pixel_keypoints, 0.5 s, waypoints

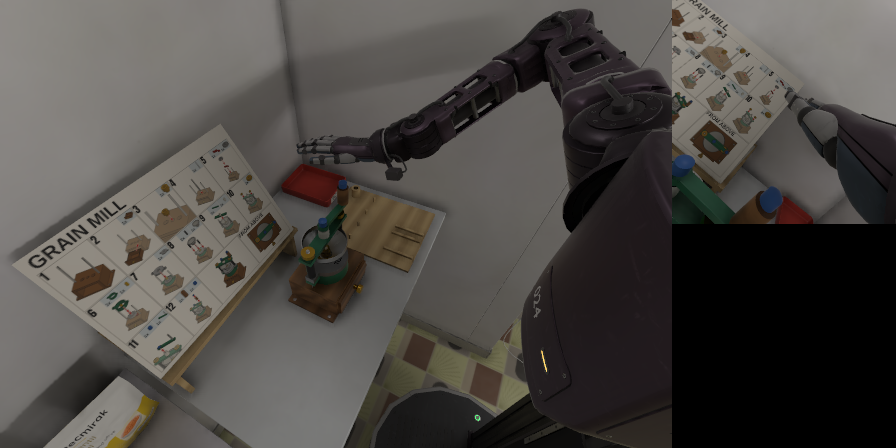R -10 -101 691, -42 56 71, -85 -53 -9, 25, tips 47 87 63, 22 120 82, 3 128 86, -15 121 82, -34 103 72. Base. Camera 742, -4 -67 -74

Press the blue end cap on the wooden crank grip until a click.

R521412575503474566488460567t499500499i500501499m500500500r500500499l500500500 B500500500
